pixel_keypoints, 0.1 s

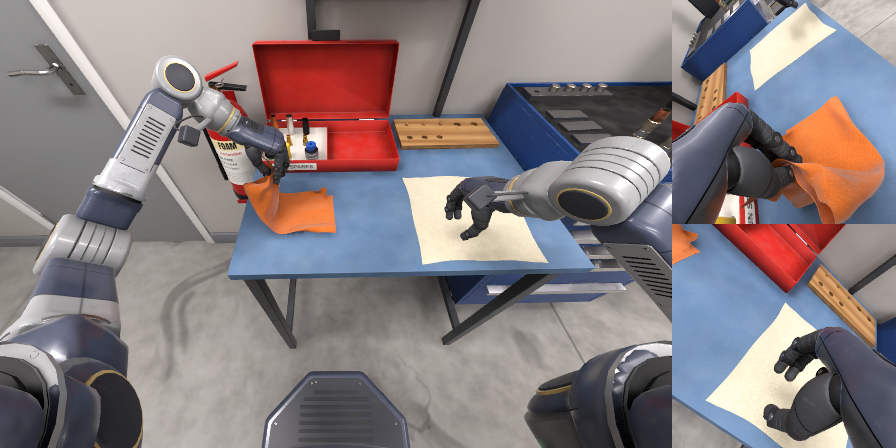R 242 0 482, 0 62 78, -12 -78 62, 35, tips 15 22 124, 24 72 125, 6 72 126, -10 40 66, -21 39 59. L -138 -109 569, 7 61 79, -99 11 1, 0, tips 15 -39 125, 25 -47 125, 6 -49 126, -10 -43 56, -22 -42 51. Base. Head 0 52. Camera 1340, 0 -61 -79

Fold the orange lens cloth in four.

R652427501t500501500i500500500m500500500r500500500l500500500 L437360509440430506452429509t503471486i494513494m499516490r500500500l500500500 B500500500
